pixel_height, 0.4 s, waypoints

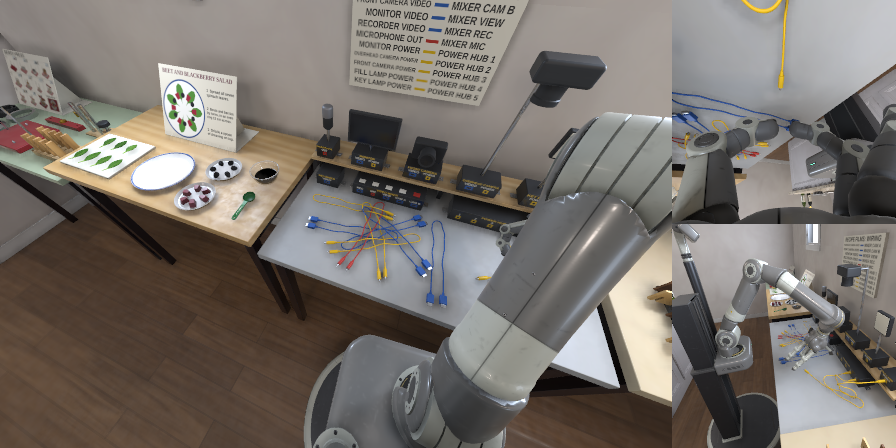R 484 577 329, -40 91 -14, 15 -9 -98, 12, tips 0 -19 158, 30 125 157, 0 17 160, -30 125 157. Base. Head 16 52. Camera 701, 0 79 62, 100 0 0

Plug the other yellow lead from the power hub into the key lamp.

R484277004499508506501t500500500m500500501 E500500
